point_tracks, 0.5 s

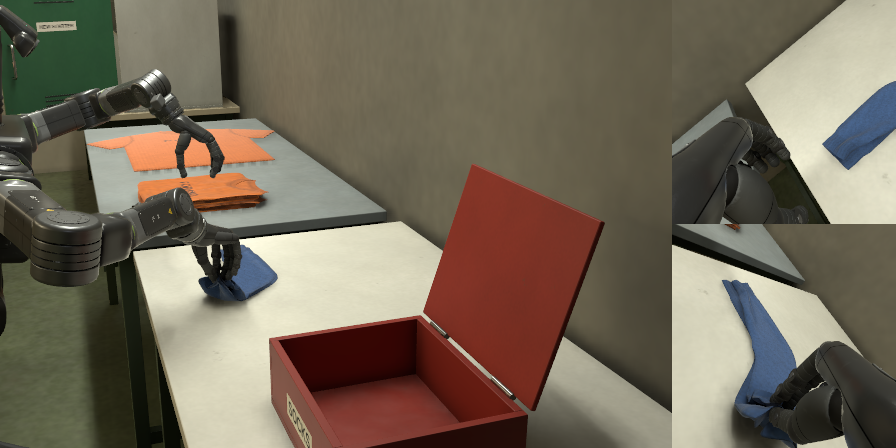R -240 100 1603, 11 89 45, 50 -44 75, 0, tips 14 37 125, 20 51 126, 4 49 125, -13 47 122, -28 49 109. L -327 -123 1886, -1 98 19, -99 2 -17, 52, tips 15 -13 124, 21 -80 125, 4 -80 125, -13 -80 122, -28 -82 109. Base. Camera 620, -1 -95 -30
0: (205.4, 219.7, 1.549)
1: (213.1, 275.0, 1.596)
2: (219.2, 270.2, 1.610)
3: (0.014, 0.037, 0.125)
4: (0.020, 0.051, 0.126)
5: (0.004, 0.049, 0.125)
6: (-0.013, 0.047, 0.122)
7: (-0.028, 0.049, 0.109)
10: (196.4, 120.4, 1.864)
11: (182.1, 171.4, 1.880)
12: (212.8, 171.1, 1.892)
13: (0.015, -0.013, 0.124)
14: (0.021, -0.080, 0.125)
15: (0.004, -0.080, 0.125)
16: (-0.013, -0.080, 0.122)
17: (-0.028, -0.082, 0.109)
base: (0.000, 0.000, 0.000)

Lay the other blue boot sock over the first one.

0: (236.6, 199.8, 1.624)
1: (236.2, 257.3, 1.645)
2: (240.3, 254.6, 1.663)
3: (0.016, 0.054, 0.119)
4: (0.020, 0.039, 0.121)
5: (0.005, 0.045, 0.123)
7: (-0.028, 0.050, 0.109)
10: (181.2, 90.7, 1.886)
11: (165.0, 140.8, 1.899)
12: (195.4, 142.1, 1.902)
15: (0.004, -0.081, 0.125)
16: (-0.013, -0.081, 0.122)
